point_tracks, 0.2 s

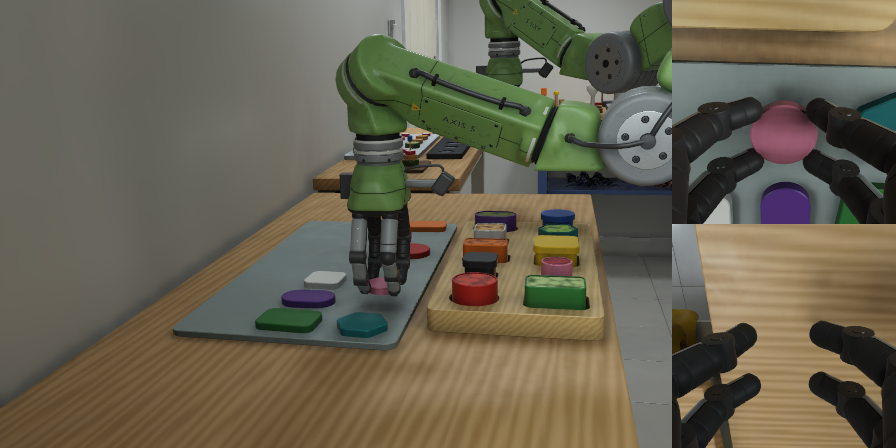R 329 -175 1474, 5 97 24, -27 25 -93, 31, tips 18 -24 147, 18 24 146, -18 24 146, -18 -24 146. L 59 69 949, 5 97 24, -28 25 -93, 26, tips 19 20 146, 18 -21 146, -18 -21 146, -18 21 146. Base. Camera 342, -5 -97 -24
0: (503.1, 71.4, 1.445)
1: (503.6, 132.0, 1.498)
2: (502.0, 135.6, 1.450)
3: (0.018, -0.024, 0.147)
4: (0.018, 0.024, 0.146)
5: (-0.018, 0.024, 0.146)
6: (-0.018, -0.024, 0.146)
10: (378.6, 183.9, 0.920)
11: (377.9, 283.2, 0.928)
12: (385.8, 271.8, 0.970)
13: (0.019, 0.020, 0.146)
14: (0.018, -0.021, 0.146)
15: (-0.018, -0.021, 0.146)
16: (-0.018, 0.021, 0.146)
base: (0.000, 0.000, 0.000)

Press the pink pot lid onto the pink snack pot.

0: (503.6, 71.3, 1.445)
1: (504.1, 131.8, 1.498)
2: (502.5, 135.5, 1.450)
3: (0.019, -0.023, 0.147)
10: (410.9, 162.3, 0.915)
11: (411.3, 260.5, 0.930)
12: (415.8, 253.3, 0.959)
13: (0.019, 0.017, 0.146)
14: (0.018, -0.017, 0.145)
15: (-0.018, -0.016, 0.145)
16: (-0.018, 0.016, 0.145)
